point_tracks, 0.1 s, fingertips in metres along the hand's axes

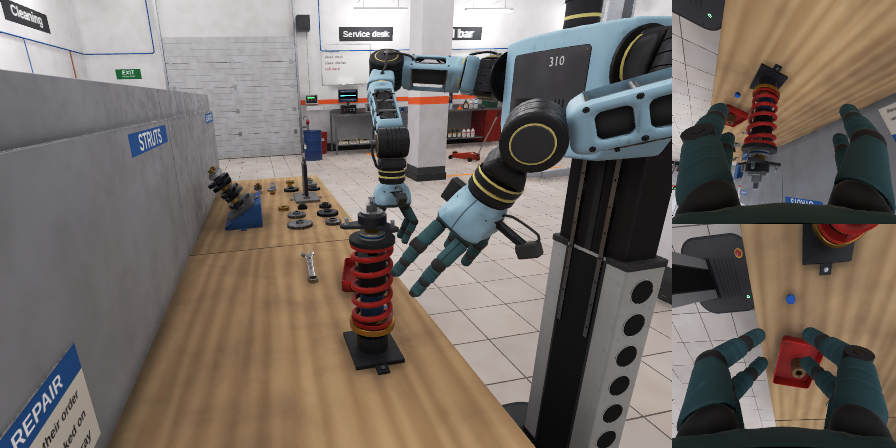R 132 30 909, 4 95 32, -99 8 -12, 38, tips 18 -27 131, 19 27 131, -19 27 131, -19 -27 131. L 146 58 558, -32 70 63, -73 24 -64, 112, tips 19 66 131, 19 -66 131, -19 -66 131, -19 66 131. Base. Camera 1264, -3 -95 -31
0: (390.7, 186.5, 0.871)
1: (402.2, 234.7, 0.913)
2: (378.7, 236.8, 0.906)
3 thumb: (0.018, -0.027, 0.131)
4 index: (0.019, 0.027, 0.131)
5 middle: (-0.019, 0.027, 0.131)
6 ring: (-0.019, -0.027, 0.131)
10: (481.1, 201.8, 0.482)
11: (407.2, 277.3, 0.515)
12: (458.2, 249.8, 0.600)
13 thumb: (0.019, 0.066, 0.131)
14 index: (0.019, -0.066, 0.131)
15 middle: (-0.019, -0.066, 0.131)
16 ring: (-0.019, 0.066, 0.131)
base: (0.000, 0.000, 0.000)

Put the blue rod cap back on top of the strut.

0: (388.0, 215.9, 0.877)
1: (398.7, 262.1, 0.921)
2: (376.2, 265.3, 0.908)
4 index: (0.019, 0.026, 0.131)
10: (481.2, 201.8, 0.482)
11: (407.3, 277.3, 0.516)
12: (458.3, 249.7, 0.600)
16 ring: (-0.019, 0.067, 0.130)
